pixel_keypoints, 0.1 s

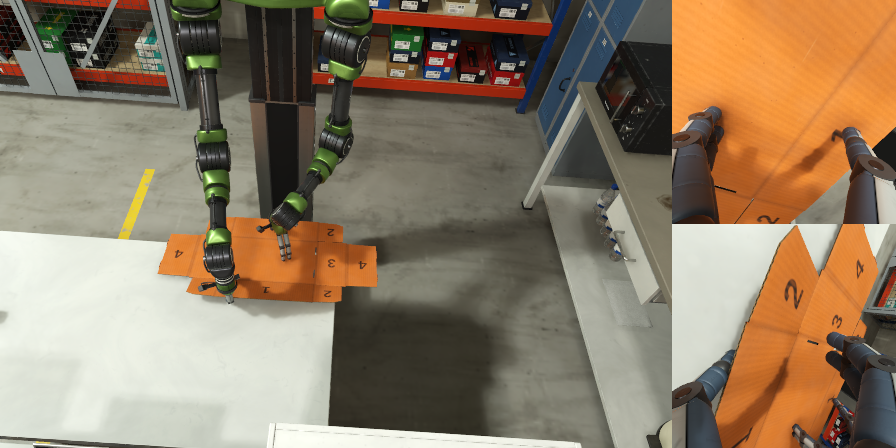R -385 203 1729, -29 18 94, -38 -92 6, 94, tips 0 -57 145, 12 54 147, -12 54 147. L -213 67 1913, -8 64 77, -41 -72 56, 126, tips 0 75 145, 12 -75 146, -12 -75 146. Base. Camera 2354, 5 -63 -77

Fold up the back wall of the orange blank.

R390574495392600495380558495t500503501i500500500m500500500 L443502497436504498450552506t500500500i500501501m500501500 B500500500
